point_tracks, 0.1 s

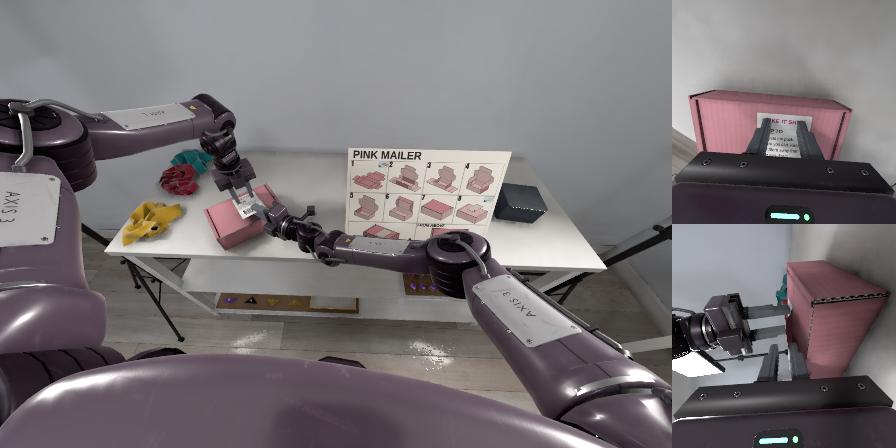R -241 -43 686, -83 -38 42, 9 65 76, 15. L -304 -91 738, -3 57 82, 82 -46 34, 36. Base. Head 9 53. Camera 611, 0 -60 -80
0: (285.0, 223.9, 0.636)
1: (254.2, 205.1, 0.673)
2: (258.2, 212.9, 0.700)
10: (229.7, 167.2, 0.639)
11: (250.8, 192.0, 0.747)
12: (234.5, 199.0, 0.728)
base: (0.000, 0.000, 0.000)
head: (0.152, 0.918)

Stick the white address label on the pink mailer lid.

0: (293.1, 227.4, 0.619)
1: (261.2, 207.9, 0.657)
2: (265.0, 215.7, 0.682)
10: (229.8, 168.4, 0.642)
11: (250.9, 192.8, 0.750)
12: (234.6, 199.8, 0.731)
